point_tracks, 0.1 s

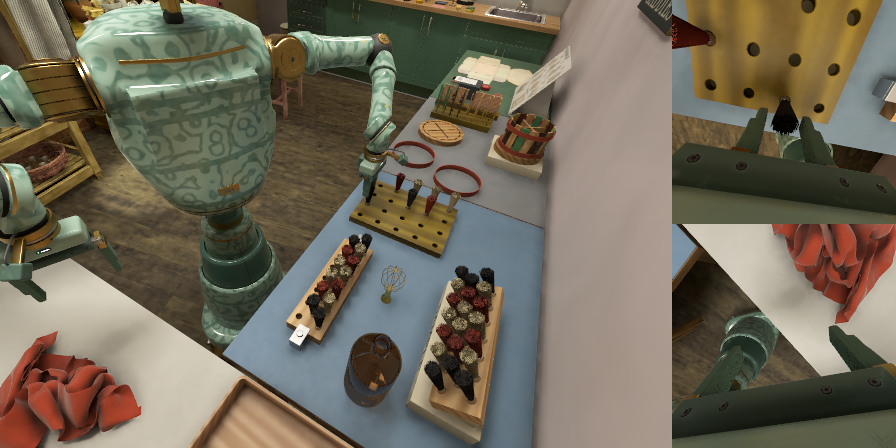R -477 101 560, -6 69 72, -82 38 -43, 110. L 109 -115 986, -6 69 72, -48 61 -63, 42. Base. Camera 710, 6 -69 -72
0: (36.3, 234.5, 0.474)
1: (118.0, 262.2, 0.588)
2: (34.9, 294.4, 0.532)
10: (373.6, 156.6, 0.900)
11: (364.2, 193.0, 0.967)
12: (372.0, 182.7, 1.006)
base: (0.000, 0.000, 0.000)

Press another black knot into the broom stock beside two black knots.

0: (36.5, 234.5, 0.474)
1: (118.1, 262.3, 0.588)
2: (34.9, 294.5, 0.532)
10: (373.6, 156.8, 0.900)
11: (366.8, 189.7, 0.979)
12: (369.6, 186.1, 0.993)
